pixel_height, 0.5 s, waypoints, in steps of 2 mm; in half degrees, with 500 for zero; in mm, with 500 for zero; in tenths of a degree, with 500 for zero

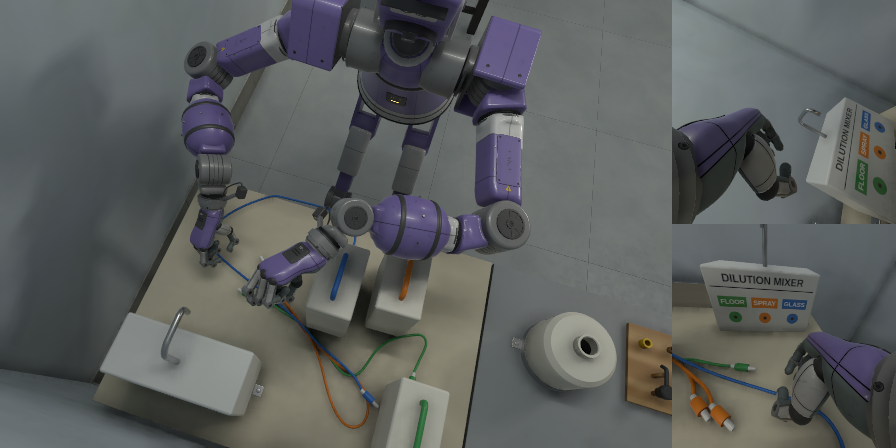R -212 1012 360, 35 89 -29, -63 0 -77, 11, tips 17 28 106, 17 66 108, 6 43 74, -10 41 66. L -81 784 186, -28 70 -65, 80 55 24, 12, tips 17 -28 106, 17 -66 108, 7 -43 74, -10 -40 66. Base. Camera 1840, 5 91 41, 100 -5 0

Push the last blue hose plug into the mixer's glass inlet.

R226257413500500500499t500500500i500500500m500500500r500500500 L264306528499502500501t500500500i500499500m500500499r500500500
